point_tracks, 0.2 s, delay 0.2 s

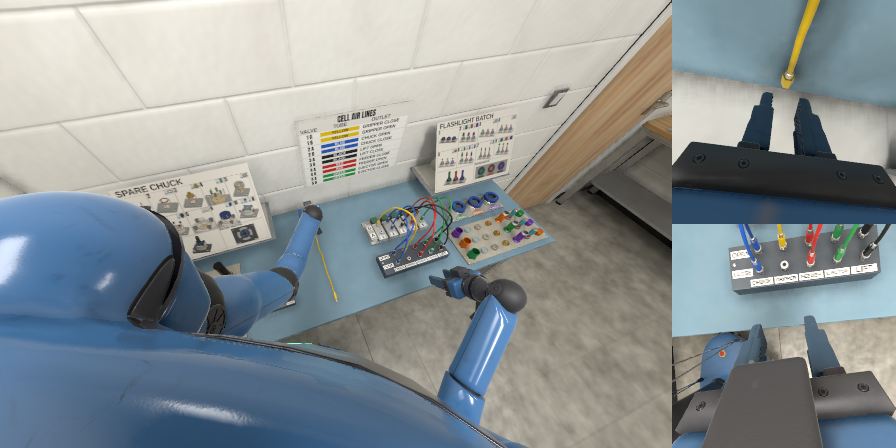R 341 174 732, -22 4 97, 92 -31 22, 45. L -135 -66 1055, -21 -14 97, -95 25 -17, 26. Base. Head 22 55. Camera 1733, 0 -57 -82
0: (468.6, 284.4, 0.616)
1: (430.9, 279.8, 0.725)
2: (447.2, 272.5, 0.740)
10: (308.9, 211.3, 0.939)
11: (301.5, 210.1, 1.051)
12: (311.2, 207.7, 1.059)
base: (0.000, 0.000, 0.000)
head: (0.383, 0.959)

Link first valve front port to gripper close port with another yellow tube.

0: (468.6, 284.3, 0.616)
1: (430.9, 279.7, 0.726)
2: (447.2, 272.5, 0.740)
10: (309.2, 213.7, 0.966)
11: (301.9, 212.3, 1.078)
12: (311.2, 209.9, 1.086)
head: (0.382, 0.959)
